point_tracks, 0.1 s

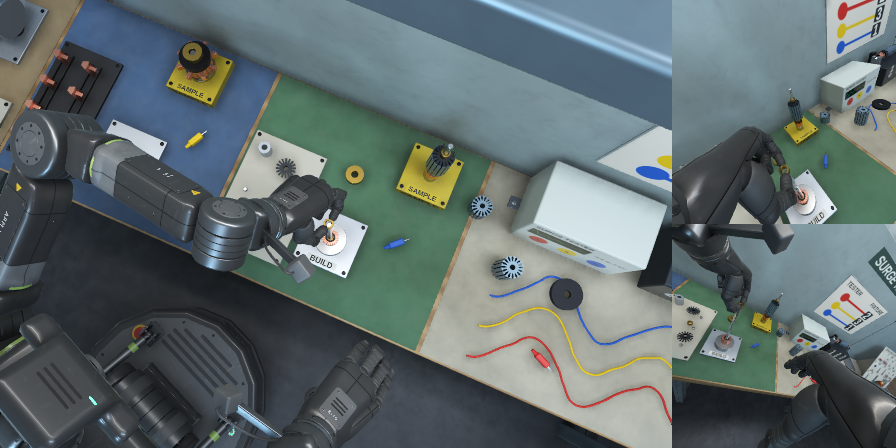R 2 217 751, 0 16 99, 71 -70 11, 96, tips 15 -12 123, 21 106 124, 4 106 125, -13 107 122, -28 104 102. L -11 1 834, 28 34 90, -57 81 -13, 4, tips 18 -33 106, 18 -59 108, 6 -44 67, -10 -41 60, -21 -41 54. Camera 1800, 0 -16 -99
0: (337.0, 390.9, 0.633)
1: (306.8, 408.5, 0.745)
2: (365.4, 348.1, 0.758)
3: (0.015, -0.012, 0.123)
4: (0.021, 0.106, 0.124)
5: (0.004, 0.106, 0.125)
6: (-0.013, 0.107, 0.122)
7: (-0.028, 0.104, 0.102)
10: (302.4, 193.4, 0.726)
11: (323.8, 229.6, 0.832)
12: (332.5, 217.3, 0.835)
13: (0.018, -0.033, 0.106)
14: (0.018, -0.059, 0.108)
15: (0.006, -0.044, 0.067)
16: (-0.010, -0.041, 0.060)
17: (-0.021, -0.041, 0.054)

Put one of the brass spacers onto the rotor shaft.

0: (336.6, 390.7, 0.633)
1: (306.6, 408.3, 0.745)
2: (365.2, 347.9, 0.758)
10: (302.9, 194.2, 0.731)
11: (324.7, 229.3, 0.838)
12: (332.3, 218.6, 0.840)
13: (0.018, -0.034, 0.106)
14: (0.019, -0.056, 0.107)
16: (-0.010, -0.041, 0.059)
17: (-0.021, -0.040, 0.054)
